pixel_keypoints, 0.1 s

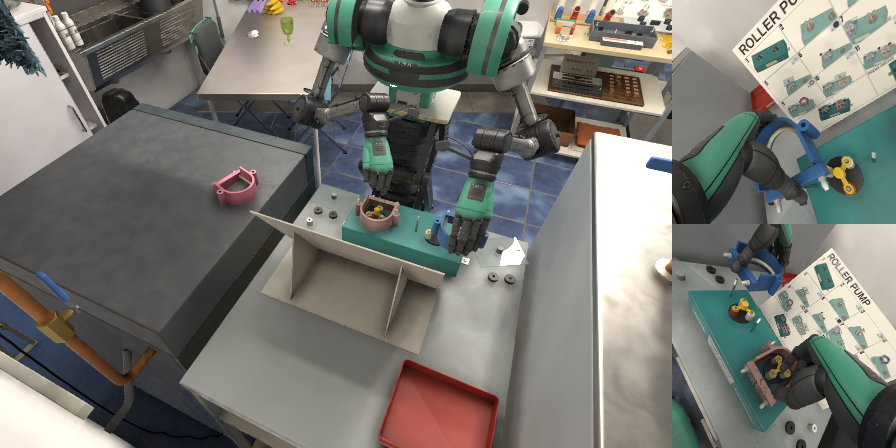R 126 -102 1033, 2 68 74, 9 73 -68, 12, tips 15 28 125, 15 65 125, 7 43 74, -10 40 66, -21 39 60. L 294 17 903, 3 68 73, 38 -68 63, 96, tips 15 13 123, 21 -112 120, 4 -107 125, -12 -105 122, -28 -103 103. Base. Camera 834, -2 -68 -73

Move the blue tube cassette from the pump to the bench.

R566399473559445478562460472t500500500i500500500m500500500l500500500 L646480466635510469629561470t500483504i500507503m501509501r500500501l500500500 B500500500
